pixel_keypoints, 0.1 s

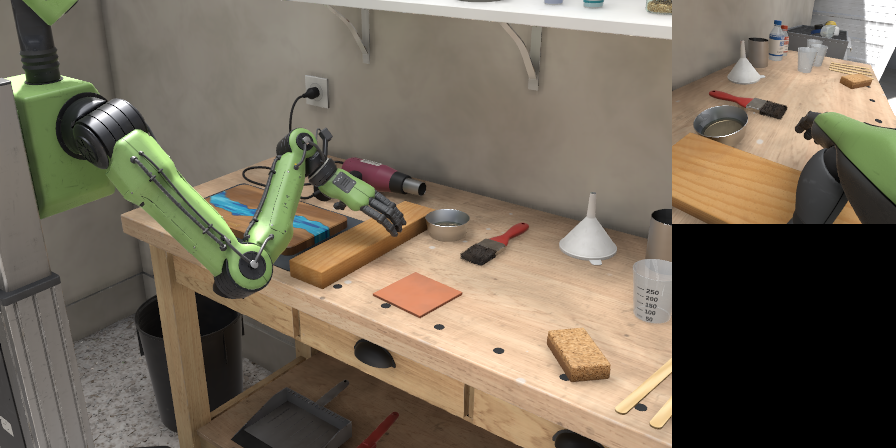R 72 -10 1657, 32 66 68, 78 23 -59, 96, tips 15 -36 106, 21 130 107, 4 130 108, -13 131 105. Camera 739, -4 -91 -41

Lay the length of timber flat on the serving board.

R516435502511486501555504501t500504505i500495505m500495505r500495504
